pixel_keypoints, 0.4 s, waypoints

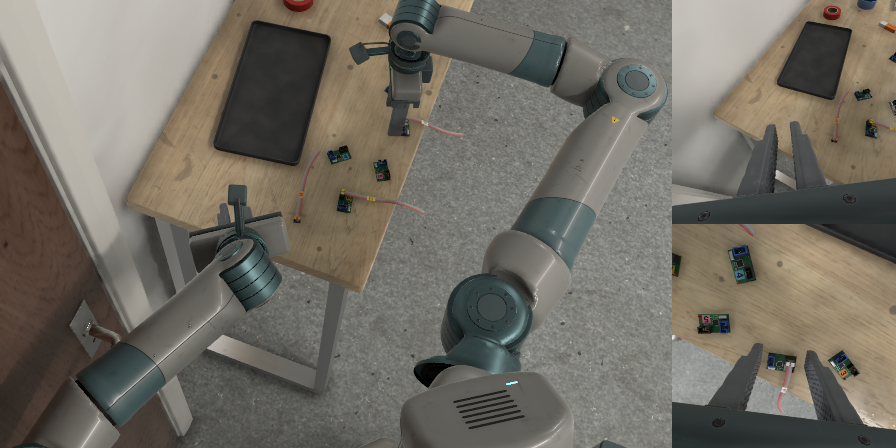R 107 -198 1530, -6 44 89, -1 -90 44, 53. L -154 -20 1269, -17 -32 93, 97 -23 10, 17. Camera 1313, 7 -44 -89

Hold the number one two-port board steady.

R566278500558362500556313500 L417510523422459518398463517
